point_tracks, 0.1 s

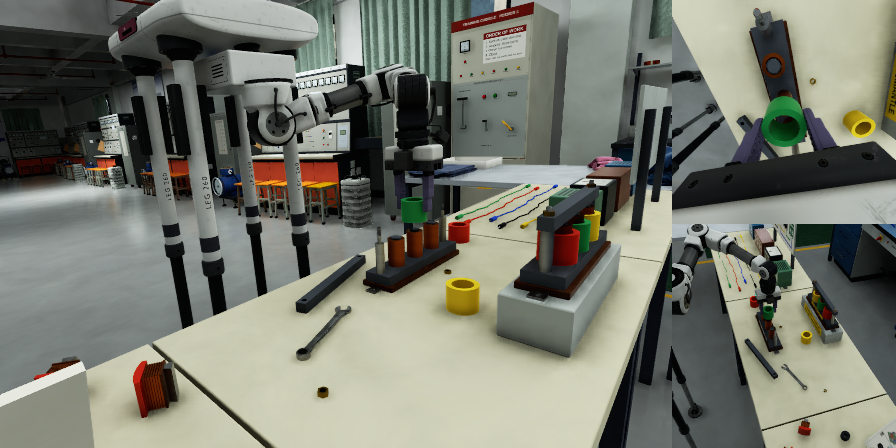R 164 -41 806, 7 97 24, 72 12 -69, 53. Base. Camera 312, -7 -97 -25
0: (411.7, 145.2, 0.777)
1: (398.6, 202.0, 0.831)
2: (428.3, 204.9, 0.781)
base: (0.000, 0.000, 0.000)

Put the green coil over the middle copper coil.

0: (411.7, 146.9, 0.776)
1: (400.6, 203.7, 0.827)
2: (426.2, 206.4, 0.784)
